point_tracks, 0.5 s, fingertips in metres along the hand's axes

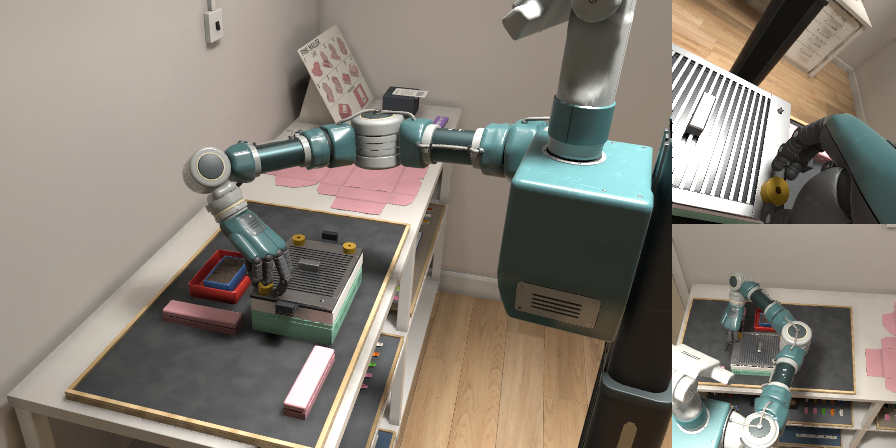R -120 104 1129, -1 88 47, 85 26 -46, 30, tips 15 24 124, 24 69 125, 6 69 125, -10 40 66, -22 40 60. Base. Camera 743, 2 -88 -48
0: (263.1, 222.0, 1.073)
1: (254.6, 278.6, 1.141)
2: (277.5, 287.1, 1.118)
3 thumb: (0.015, 0.024, 0.124)
4 index: (0.024, 0.069, 0.125)
5 middle: (0.006, 0.069, 0.125)
6 ring: (-0.010, 0.040, 0.066)
7 little: (-0.022, 0.040, 0.060)
base: (0.000, 0.000, 0.000)

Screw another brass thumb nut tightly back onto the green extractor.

0: (262.4, 221.8, 1.073)
1: (254.5, 279.0, 1.139)
2: (276.4, 285.0, 1.124)
3 thumb: (0.015, 0.023, 0.124)
4 index: (0.024, 0.062, 0.125)
5 middle: (0.006, 0.061, 0.125)
7 little: (-0.022, 0.040, 0.059)
